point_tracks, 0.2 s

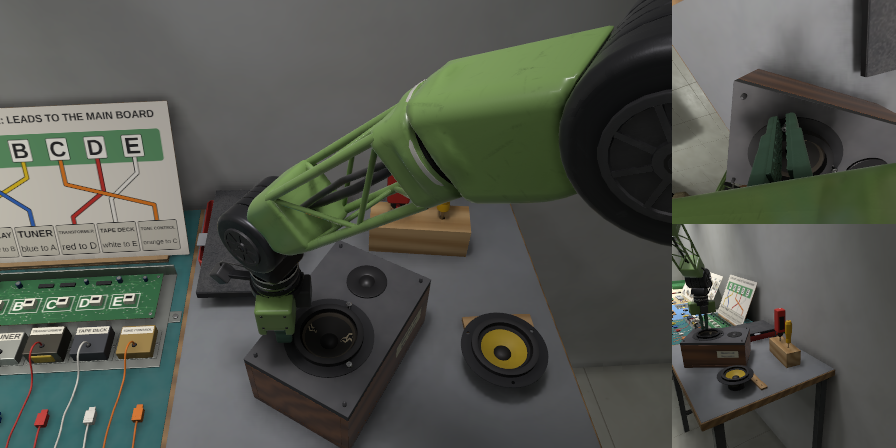R -76 168 837, 2 70 72, 1 -72 70, 8. Base. Camera 840, -2 -69 -72
0: (276.5, 285.9, 0.751)
1: (283.8, 343.1, 0.828)
2: (285.1, 327.3, 0.847)
base: (0.000, 0.000, 0.000)

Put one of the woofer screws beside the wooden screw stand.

0: (280.4, 272.5, 0.733)
1: (287.8, 330.1, 0.812)
2: (288.5, 318.5, 0.826)
